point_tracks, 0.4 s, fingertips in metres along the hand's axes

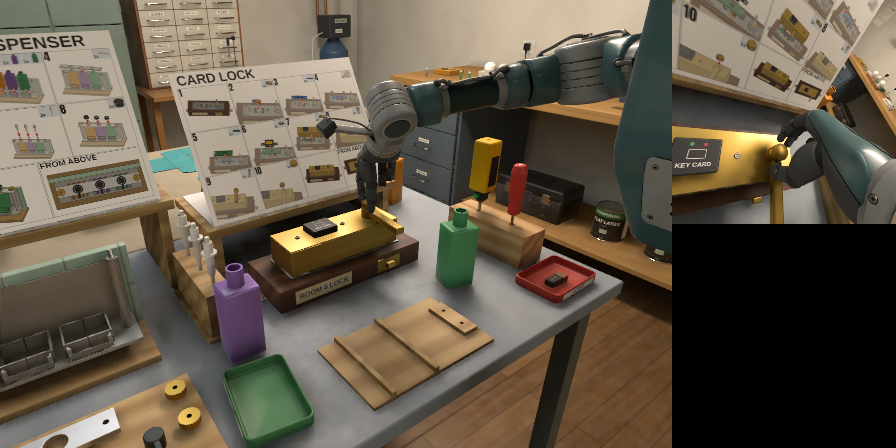R 64 -46 908, 1 90 43, -10 -43 90, 33, tips 15 22 124, 24 71 125, 7 70 125, -10 40 65, -21 39 57. Camera 1288, -1 -90 -44
0: (368.8, 139.4, 0.856)
1: (369.9, 205.0, 0.884)
2: (365.5, 194.5, 0.932)
3 thumb: (0.015, 0.022, 0.124)
4 index: (0.024, 0.071, 0.125)
5 middle: (0.007, 0.070, 0.125)
6 ring: (-0.010, 0.040, 0.065)
7 little: (-0.021, 0.039, 0.057)

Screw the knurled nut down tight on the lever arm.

0: (370.1, 139.2, 0.857)
1: (374.3, 204.4, 0.887)
2: (362.9, 194.6, 0.931)
6 ring: (-0.010, 0.040, 0.066)
7 little: (-0.021, 0.039, 0.059)
